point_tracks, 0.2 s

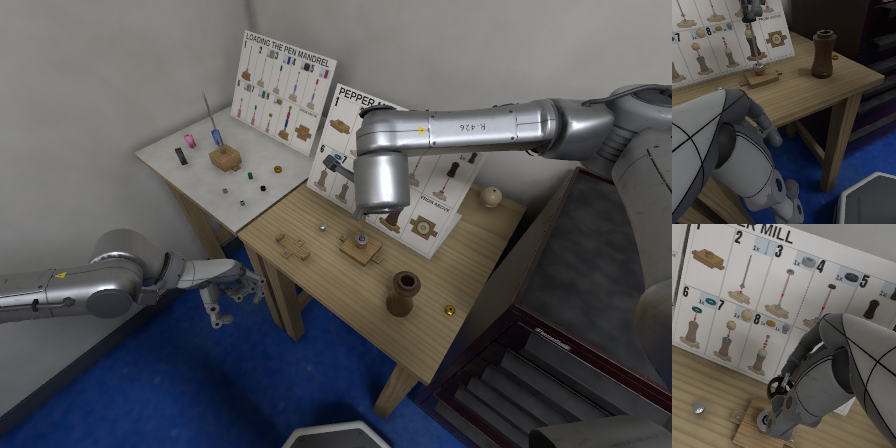R 65 -38 647, -27 44 85, 63 -59 51, 13, tips 16 29 123, 18 69 124, 7 48 71, -11 45 63. L -180 173 590, 32 84 44, -74 51 -43, 27, tips 15 -21 122, 17 -81 123, 7 -47 80, -11 -43 71. Base. Camera 625, 0 -65 -76
0: (388.2, 173.1, 0.545)
1: (360.3, 209.9, 0.639)
2: (369.2, 201.3, 0.656)
3: (0.016, 0.029, 0.123)
4: (0.018, 0.069, 0.124)
5: (0.007, 0.048, 0.071)
6: (-0.011, 0.045, 0.063)
10: (213.7, 263.1, 0.538)
11: (233.4, 318.1, 0.580)
12: (254.2, 302.9, 0.601)
13: (0.015, -0.021, 0.122)
14: (0.017, -0.081, 0.123)
15: (0.007, -0.047, 0.080)
16: (-0.011, -0.043, 0.071)
base: (0.000, 0.000, 0.000)

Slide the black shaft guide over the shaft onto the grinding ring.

0: (385.9, 186.9, 0.571)
1: (361.1, 218.5, 0.668)
2: (366.3, 213.4, 0.678)
3: (0.015, 0.034, 0.122)
4: (0.019, 0.064, 0.122)
10: (213.7, 263.0, 0.538)
11: (233.3, 318.1, 0.580)
12: (254.3, 302.8, 0.601)
13: (0.015, -0.020, 0.122)
14: (0.016, -0.082, 0.123)
